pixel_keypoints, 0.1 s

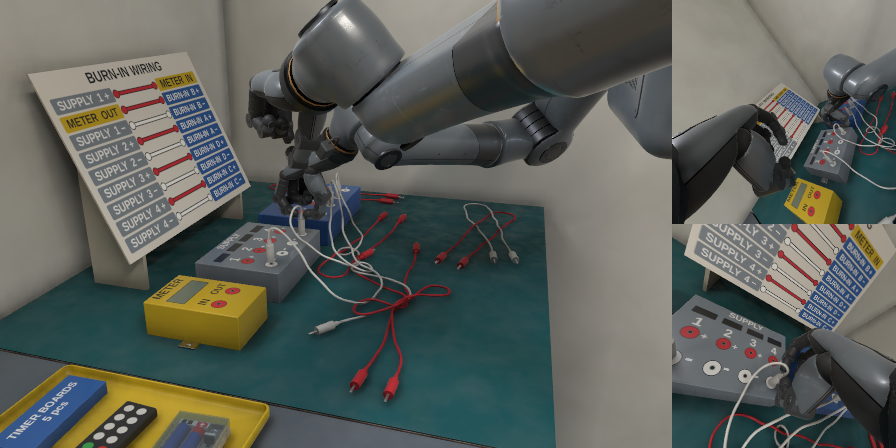R -57 -10 1021, -2 93 37, -80 -23 55, 0, tips 17 35 107, 25 59 108, 6 44 73, -13 40 65. L -60 -87 701, -20 70 69, 43 69 -58, 7, tips 17 -30 108, 25 -63 109, 6 -44 75, -13 -40 66. Base. Camera 424, 0 -94 -35

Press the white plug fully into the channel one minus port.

R465389501t502508497i499491497m500500500r500501500 L465255500454402498444378502t500500500i500500500m500500500r500500500 B500500500
